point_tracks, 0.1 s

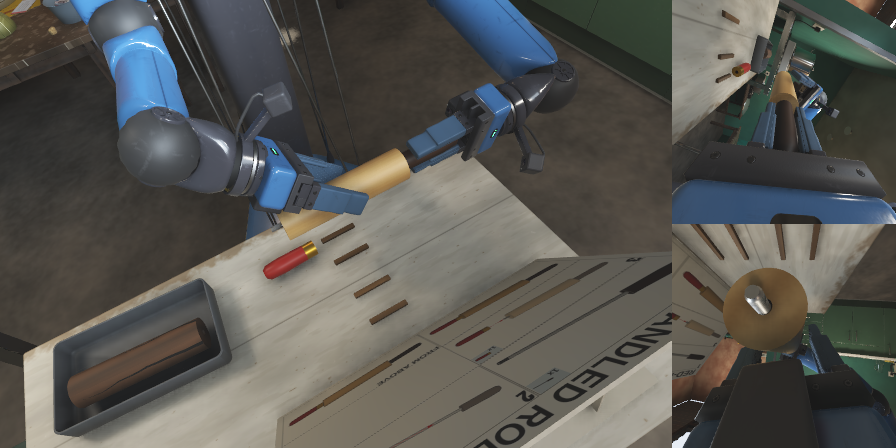R 9 -47 513, 83 13 55, -40 -55 74, 68. L 112 -95 534, -88 46 -14, -6 -39 -92, 26. Base. Camera 541, -14 -54 -83
0: (256.1, 168.1, 0.448)
1: (356.7, 204.0, 0.481)
2: (328.8, 171.8, 0.545)
10: (488.9, 115.8, 0.551)
11: (419.0, 143.5, 0.513)
12: (414.7, 162.1, 0.555)
base: (0.000, 0.000, 0.000)

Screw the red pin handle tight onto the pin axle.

0: (239.0, 168.6, 0.437)
1: (343.1, 205.1, 0.470)
2: (316.3, 172.2, 0.535)
10: (488.8, 115.7, 0.551)
11: (417.7, 148.3, 0.524)
12: (415.7, 156.5, 0.543)
base: (0.000, 0.000, 0.001)
